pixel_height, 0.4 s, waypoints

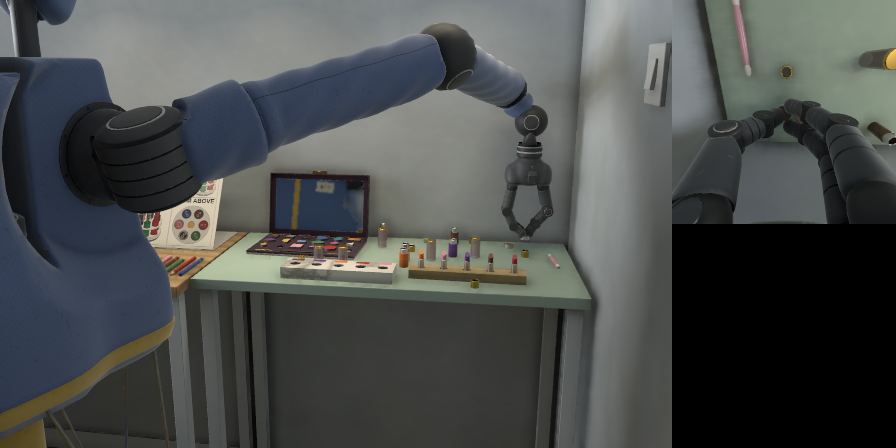R 465 400 1585, 0 100 1, -98 0 22, 0, tips 0 -11 176, 15 9 178, -15 10 177. Base. Camera 459, 0 24 97, 100 1 0

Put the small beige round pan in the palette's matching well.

R494219081500500500500t500505498i500497498m500497499 B500500500
